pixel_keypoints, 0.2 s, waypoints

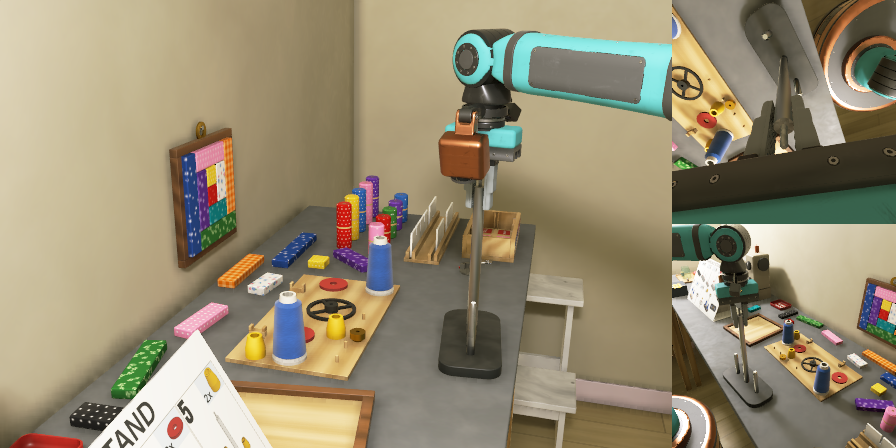R 229 -37 1128, 0 95 31, 88 14 -46, 17. Base. Camera 572, 0 -95 -31

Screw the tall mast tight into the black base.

R646353501637462501645466500 B500500500
